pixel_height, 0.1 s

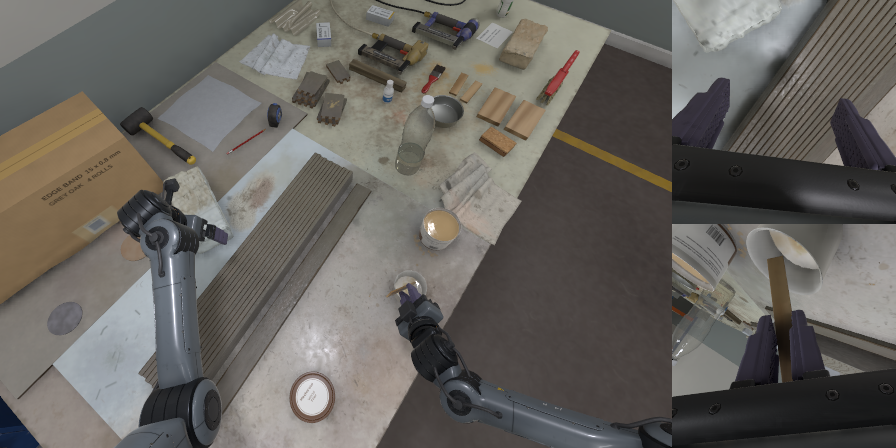R 183 821 208, -4 63 77, -62 59 -52, 17. L -326 743 326, 13 97 19, 99 -12 -8, 94. Base. Head 0 64. Camera 950, 0 90 44, 100 0 0

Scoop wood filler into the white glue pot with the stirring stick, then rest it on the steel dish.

R408292129500500500483 B500500500 E500500
